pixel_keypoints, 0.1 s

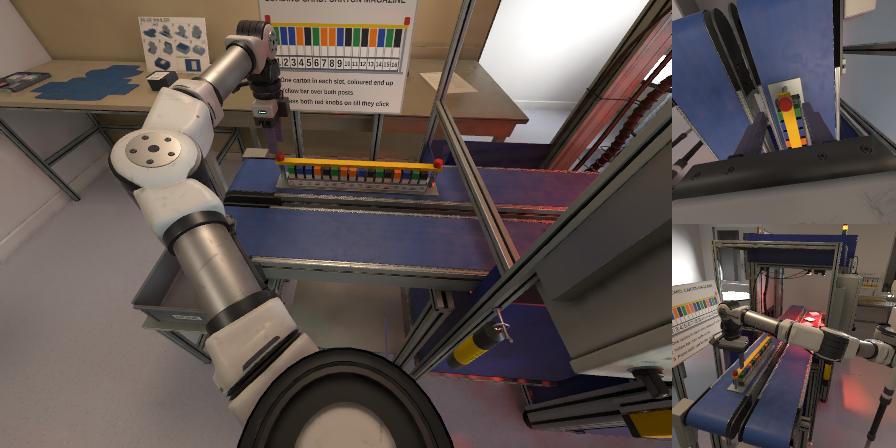R -157 -215 676, 0 67 74, 8 -74 67, 50. Base. Camera 1395, 0 -66 -75

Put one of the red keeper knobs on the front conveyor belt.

R431311507438391510443372502 B500500500
